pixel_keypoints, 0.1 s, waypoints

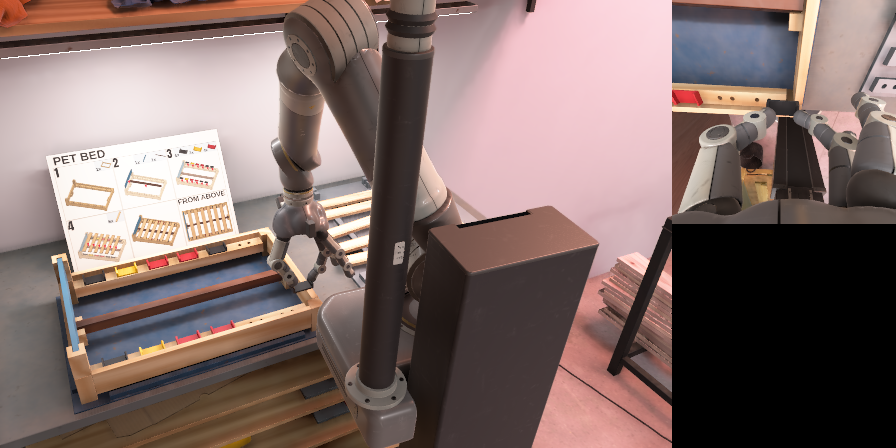R -73 109 1274, 1 89 45, 89 -21 39, 23, tips 0 -23 175, 30 96 175, 0 23 177, -30 99 175. Base. Camera 919, 3 -84 -54

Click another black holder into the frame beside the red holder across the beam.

R431518467428597471442592466t500505499i500500500m500493498r500501500 B500500499
